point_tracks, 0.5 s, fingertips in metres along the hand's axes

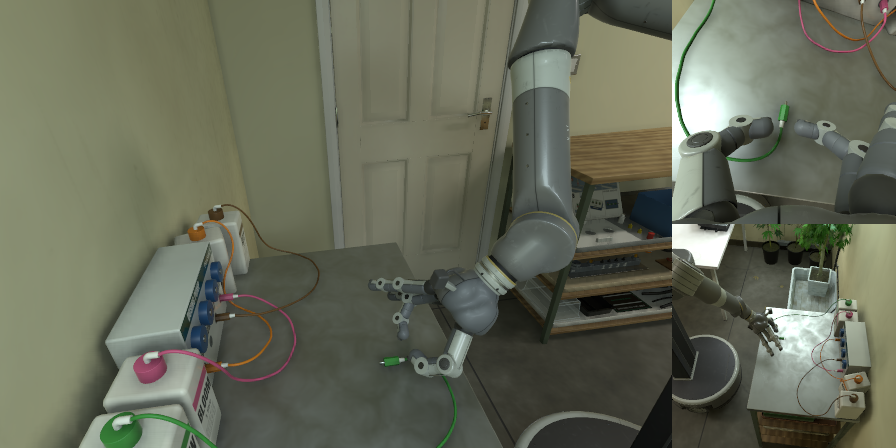R 119 210 592, -66 69 29, -26 -58 77, 25, tips 0 -25 158, 30 125 157, 0 23 160, -30 125 157. Camera 509, -6 -88 -47
0: (458.8, 302.4, 0.558)
1: (410.4, 357.9, 0.575)
2: (399.4, 335.5, 0.610)
3 thumb: (0.000, -0.025, 0.158)
4 index: (0.030, 0.125, 0.157)
5 middle: (0.000, 0.023, 0.160)
6 ring: (-0.030, 0.125, 0.157)

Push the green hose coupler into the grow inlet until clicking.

0: (449.5, 320.4, 0.562)
1: (398.6, 369.1, 0.590)
2: (391.8, 346.1, 0.625)
4 index: (0.030, 0.125, 0.156)
6 ring: (-0.030, 0.124, 0.157)
